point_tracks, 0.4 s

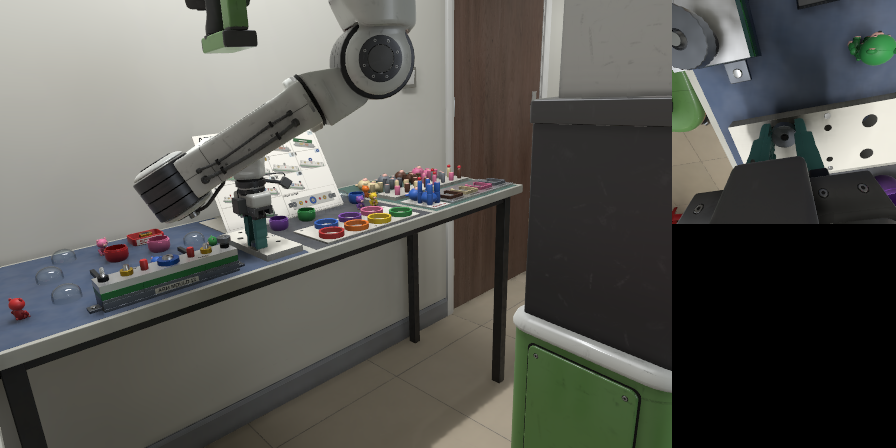R -188 42 1138, 6 96 28, -63 -18 76, 27. Base. Camera 1171, -7 -96 -27
0: (250.7, 191.7, 1.105)
1: (261.4, 242.8, 1.120)
2: (251.4, 238.8, 1.156)
base: (0.000, 0.000, 0.000)

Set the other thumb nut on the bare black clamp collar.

0: (243.7, 166.7, 1.082)
1: (251.9, 218.2, 1.108)
2: (247.3, 216.8, 1.122)
